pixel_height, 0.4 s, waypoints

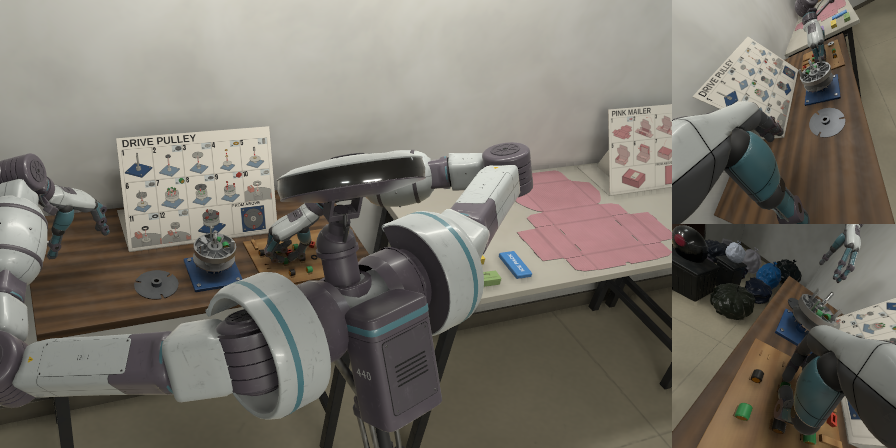R 37 1306 1599, -2 100 -1, -95 -2 -31, 0, tips 24 43 133, 27 72 136, 9 54 93. L -460 1174 1435, 0 100 0, -61 0 -79, 119, tips 22 14 152, 30 -129 154, 5 -130 155. Camera 1326, 8 59 81, 99 -13 0

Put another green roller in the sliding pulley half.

R284257029t501506498i501495498m500500494 L078239152500500500499t500500500i500500500m500500500
